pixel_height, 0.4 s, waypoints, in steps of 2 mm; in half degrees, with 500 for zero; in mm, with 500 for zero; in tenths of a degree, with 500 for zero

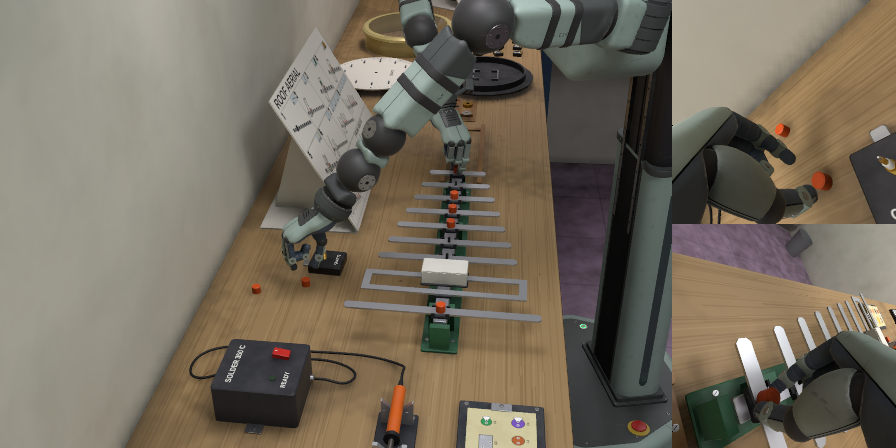R 203 767 1501, 0 100 1, 34 1 -94, 4, tips 14 28 104, 13 50 105, 6 38 52, -9 36 47. L -91 793 1213, 0 100 0, 100 0 9, 13, tips 13 -21 104, 13 -58 105, 5 -36 62, -8 -34 55. Base. Camera 1638, -2 51 86, 100 5 0

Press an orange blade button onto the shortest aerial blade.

R456166435499500500503t500498500i500502500m500500500r500500500 L303263422501500501499t500500500i500500500m500500500r500500500 B500500500
